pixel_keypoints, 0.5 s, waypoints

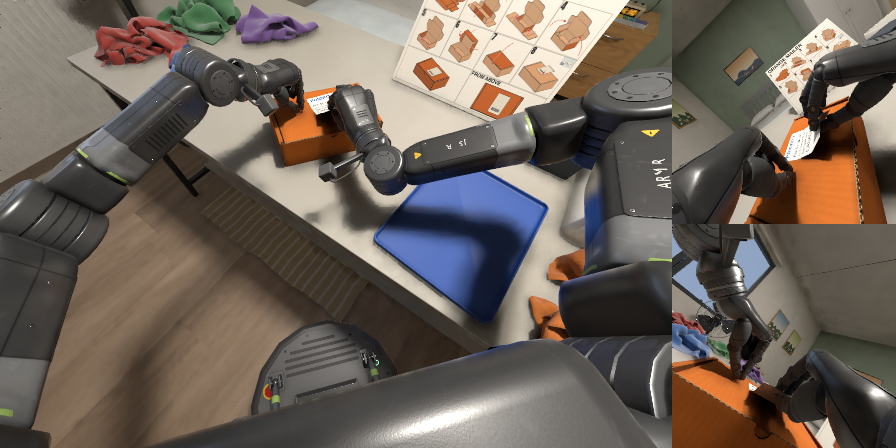R -3 -258 543, -32 -41 86, -17 -86 -48, 0, tips 15 40 124, 22 52 125, 4 53 126, -13 48 121, -27 49 109. L -87 -278 570, 22 16 96, -59 81 0, 0, tips 14 -41 124, 18 -49 125, 6 -44 72, -10 -41 65, -21 -39 58. Base. Camera 1245, 4 -47 -88

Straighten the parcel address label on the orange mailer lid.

R517310479497323485496308486t501509497i499494498m500497498r500500500l499501500 L439264504t501496499i500502499m500500494r500500494l500499495 B500500500
